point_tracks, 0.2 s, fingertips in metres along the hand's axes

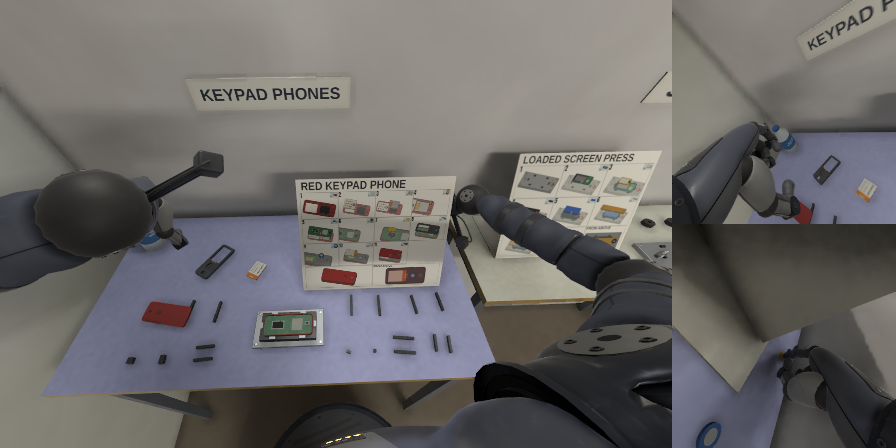R 211 -19 807, -6 12 99, -100 1 -7, 0, tips 33 78 94, 28 111 121, 5 40 64, -10 38 59, -22 37 54. L -272 1 430, -8 46 88, 66 69 -30, 28, tips 16 -17 107, 16 -77 108, 6 -44 74, -10 -40 66, -22 -39 59. Base. Head -19 49. Camera 608, 0 -66 -75
0: (417.6, 210.5, 0.688)
1: (406.1, 216.8, 0.808)
2: (399.8, 216.8, 0.806)
3 thumb: (0.033, 0.078, 0.094)
4 index: (0.028, 0.111, 0.121)
5 middle: (0.005, 0.040, 0.064)
6 ring: (-0.010, 0.038, 0.059)
7 little: (-0.022, 0.037, 0.054)
10: (123.7, 179.0, 0.324)
11: (177.1, 233.7, 0.422)
12: (163.7, 213.6, 0.437)
13 thumb: (0.016, -0.017, 0.107)
14 index: (0.016, -0.077, 0.108)
15 middle: (0.006, -0.044, 0.074)
16 ring: (-0.010, -0.040, 0.066)
17 little: (-0.022, -0.039, 0.059)
base: (0.000, 0.000, 0.000)
head: (-0.330, 0.851)

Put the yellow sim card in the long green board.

0: (418.2, 211.0, 0.689)
1: (406.7, 217.4, 0.809)
2: (400.4, 217.5, 0.807)
4 index: (0.029, 0.110, 0.122)
5 middle: (0.005, 0.040, 0.065)
6 ring: (-0.010, 0.038, 0.058)
10: (123.9, 178.9, 0.324)
11: (177.2, 233.6, 0.423)
12: (163.8, 213.5, 0.437)
14 index: (0.016, -0.076, 0.108)
head: (-0.328, 0.850)
